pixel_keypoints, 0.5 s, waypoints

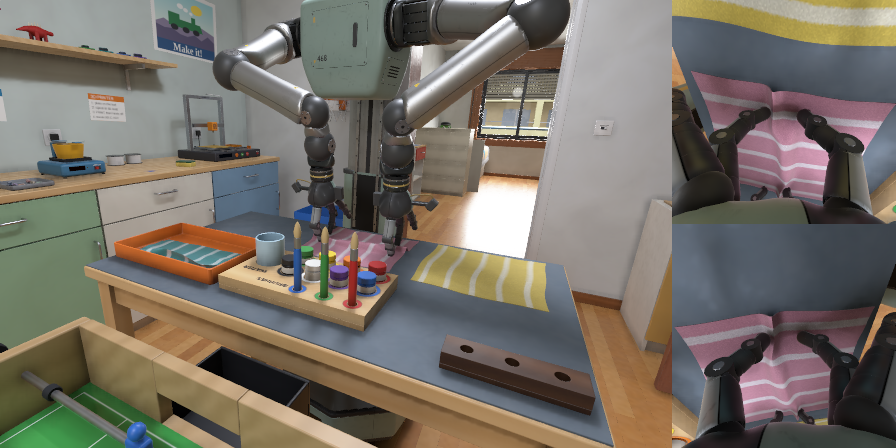R -29 21 955, 5 92 40, 46 -37 80, 30, tips 0 -25 145, 23 102 129, 0 23 147, -23 103 129. L 143 53 869, 4 91 40, -45 38 -81, 30, tips 0 24 145, 23 -102 129, 0 -23 147, -23 -103 129. Base. Camera 318, 2 -96 -29

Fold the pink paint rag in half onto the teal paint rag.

R487448503486516508493506501t500505499i500500500m500500500r500500500 L558463504555536509560525502t500497500i500500500m500500500r500500500 B500499500
